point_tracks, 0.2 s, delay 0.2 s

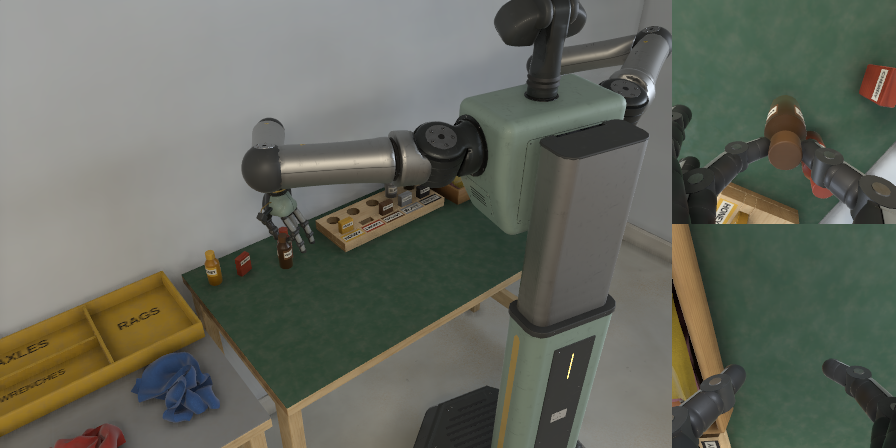R 598 -196 1870, 6 82 57, 57 44 -69, 61, tips 0 -40 145, 23 101 131, 0 39 147, -23 103 129. L -145 34 1631, 6 82 57, -87 -24 44, 20, tips 0 21 144, 23 -79 145, 0 -17 146, -23 -78 145. Base. Camera 1083, -6 -82 -57
0: (530.4, 125.6, 1.802)
1: (515.4, 155.8, 1.898)
2: (535.9, 165.3, 1.841)
3: (0.000, -0.040, 0.145)
4: (0.023, 0.101, 0.131)
5: (0.000, 0.039, 0.147)
6: (-0.023, 0.103, 0.129)
10: (277.1, 198.4, 1.563)
11: (276.0, 233.7, 1.640)
12: (288.1, 237.3, 1.622)
13: (0.000, 0.021, 0.144)
14: (0.023, -0.079, 0.145)
15: (0.000, -0.017, 0.146)
16: (-0.023, -0.078, 0.145)
base: (0.000, 0.000, 0.000)

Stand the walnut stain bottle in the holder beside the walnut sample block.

0: (530.5, 125.5, 1.802)
1: (515.4, 155.7, 1.898)
2: (536.1, 165.3, 1.842)
4: (0.023, 0.104, 0.128)
5: (0.000, 0.040, 0.147)
10: (298.9, 182.8, 1.601)
11: (299.1, 218.3, 1.676)
12: (306.1, 221.0, 1.663)
13: (0.000, 0.006, 0.139)
14: (0.023, -0.078, 0.145)
15: (0.000, 0.005, 0.136)
